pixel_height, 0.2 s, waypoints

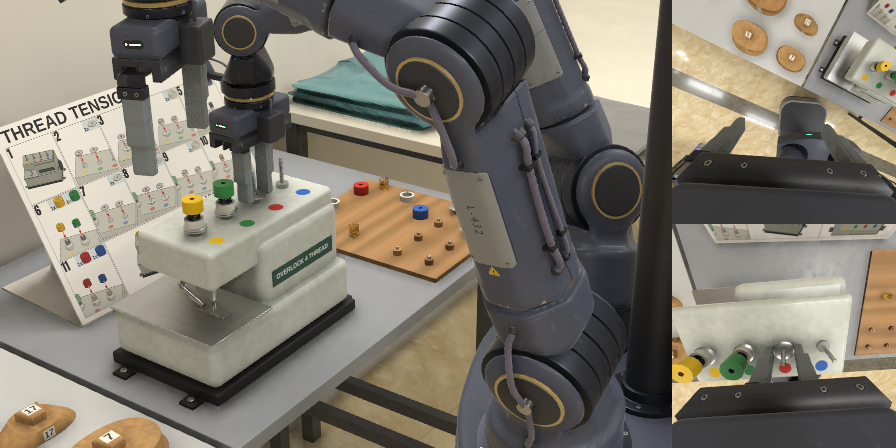R -127 599 1359, 0 100 0, 59 0 81, 29. L -166 378 982, 0 100 0, 28 0 96, 110. Base. Camera 808, -1 43 90, 100 3 0

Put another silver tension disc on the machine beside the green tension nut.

R254188208500500500511 L171137430
